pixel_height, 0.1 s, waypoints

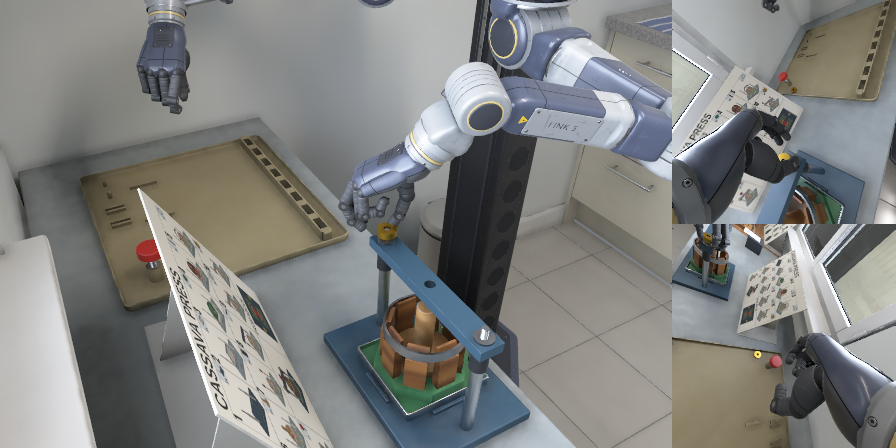R -272 450 962, 0 100 0, 2 0 -100, 20, tips 16 23 106, 17 71 108, 6 43 74, -10 41 66, -21 39 60. L 61 511 708, 0 100 0, 98 0 -19, 28, tips 22 -29 124, 24 -72 125, 6 -72 125, -10 -40 66, -22 -39 59. Base. Camera 725, 0 59 81, 100 1 0

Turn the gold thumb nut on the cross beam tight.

R180108275500500500501t500500500i500500500m500500500r500500500l499500500 L372229214500486500509t495510501m500500500r500500500l500500499 B500500500
